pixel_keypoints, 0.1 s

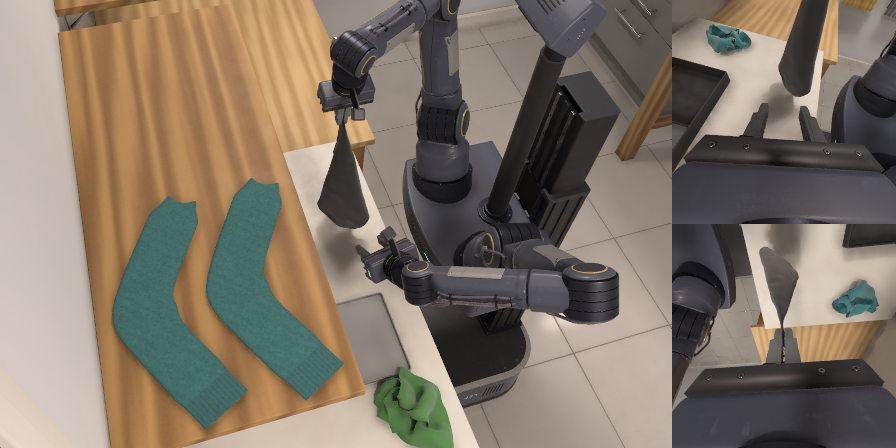R 12 -233 1525, -9 41 91, -95 23 -20, 2. L 78 48 1541, -39 -30 87, 88 -40 25, 44. Base. Camera 1466, 3 -57 -82

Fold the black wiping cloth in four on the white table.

R512287491509333491503335492 L555562501546521500520534501
